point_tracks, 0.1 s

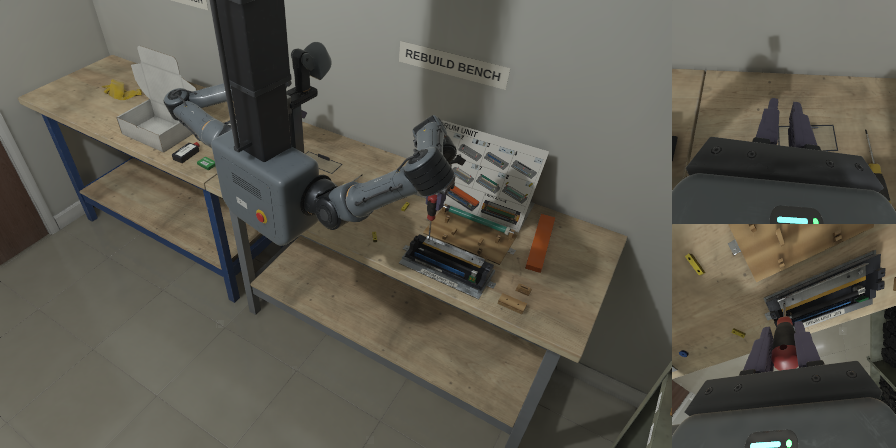R 319 -68 1712, 1 74 67, 70 47 -53, 31. L -143 -454 2173, 54 10 84, 72 46 -52, 18. Base. Camera 1316, -2 -74 -67
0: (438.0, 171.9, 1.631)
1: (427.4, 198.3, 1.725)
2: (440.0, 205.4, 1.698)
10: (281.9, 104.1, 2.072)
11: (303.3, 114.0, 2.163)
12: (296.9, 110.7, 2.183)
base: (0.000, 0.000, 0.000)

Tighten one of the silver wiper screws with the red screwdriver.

0: (437.9, 173.4, 1.634)
1: (431.0, 199.2, 1.729)
2: (436.3, 207.2, 1.700)
10: (281.7, 104.0, 2.072)
11: (303.1, 114.0, 2.163)
12: (296.7, 110.7, 2.183)
